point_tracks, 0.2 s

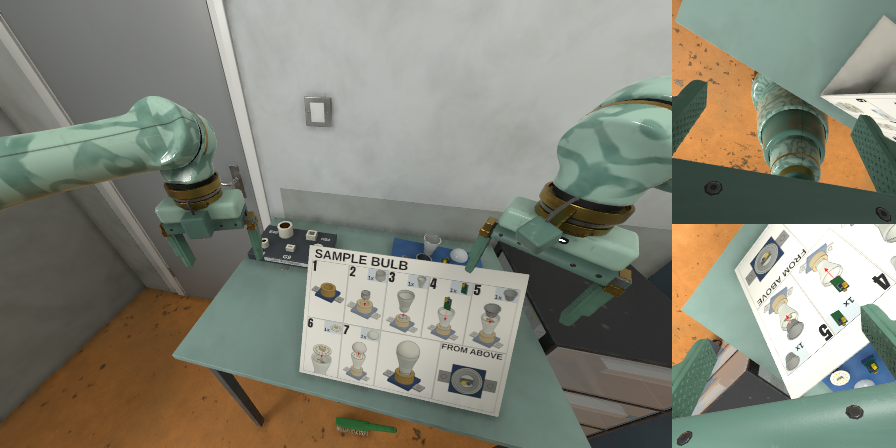R 260 90 324, 0 80 60, -69 -44 58, 110. L -203 57 408, 0 80 60, 99 -9 11, 110. Base. Camera 589, 0 -80 -60
0: (567.2, 218.4, 0.251)
1: (573.7, 316.1, 0.286)
2: (468.5, 261.5, 0.361)
10: (199.2, 197.1, 0.335)
11: (260.0, 250.7, 0.415)
12: (185.3, 258.0, 0.400)
base: (0.000, 0.000, 0.000)

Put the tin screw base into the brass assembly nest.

0: (566.7, 218.3, 0.251)
1: (573.3, 315.9, 0.286)
2: (468.3, 261.4, 0.361)
10: (199.2, 197.1, 0.336)
11: (259.9, 250.7, 0.415)
12: (185.3, 257.9, 0.401)
base: (0.025, -0.009, 0.071)
